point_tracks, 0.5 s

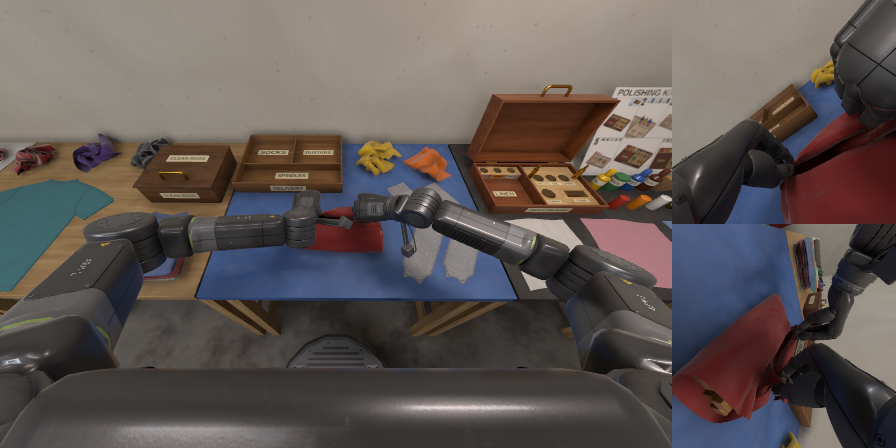R 86 -32 695, 0 -5 100, -100 -1 0, 0, tips 17 44 125, 21 57 125, 3 50 127, -12 47 122, -27 48 110. L -63 -36 702, 0 29 96, 1 96 -29, 0, tips 15 -40 125, 21 -53 126, 4 -49 125, -12 -47 122, -27 -49 110. Base. Head 0 54. Camera 624, 0 -58 -82
0: (368.4, 213.1, 0.575)
1: (366.0, 212.8, 0.695)
2: (359.6, 212.7, 0.695)
3: (0.017, 0.044, 0.125)
4: (0.021, 0.057, 0.125)
5: (0.003, 0.050, 0.127)
6: (-0.012, 0.047, 0.122)
7: (-0.027, 0.048, 0.110)
10: (310.6, 196.3, 0.587)
11: (314.7, 214.6, 0.699)
12: (314.9, 208.6, 0.705)
13: (0.015, -0.040, 0.125)
14: (0.021, -0.053, 0.126)
15: (0.004, -0.049, 0.125)
16: (-0.012, -0.047, 0.122)
17: (-0.027, -0.049, 0.110)
base: (0.000, 0.000, 0.000)
head: (0.000, 0.951)

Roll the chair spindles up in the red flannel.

0: (367.9, 222.5, 0.569)
1: (365.8, 216.2, 0.687)
2: (359.3, 216.2, 0.687)
3: (0.017, 0.067, 0.116)
4: (0.020, 0.047, 0.121)
5: (0.005, 0.041, 0.122)
10: (310.0, 201.3, 0.578)
11: (314.1, 217.4, 0.692)
12: (314.3, 211.1, 0.697)
13: (0.017, -0.062, 0.116)
14: (0.020, -0.038, 0.120)
15: (0.004, -0.043, 0.122)
16: (-0.012, -0.048, 0.122)
